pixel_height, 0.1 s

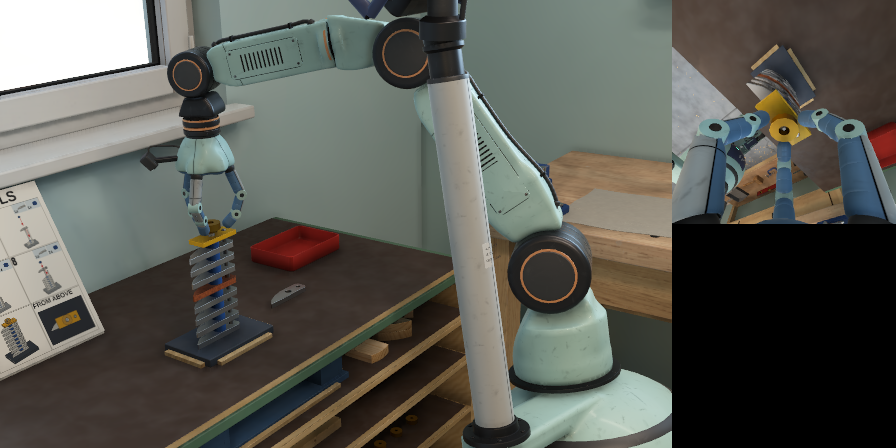R -227 473 1425, 1 100 0, 25 0 97, 38, tips 0 -27 146, 23 13 146, -24 14 146. Base. Camera 707, -1 32 95, 100 4 0

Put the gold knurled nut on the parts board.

R209221234500554500501t500500500i500500500m500500500 B500500500
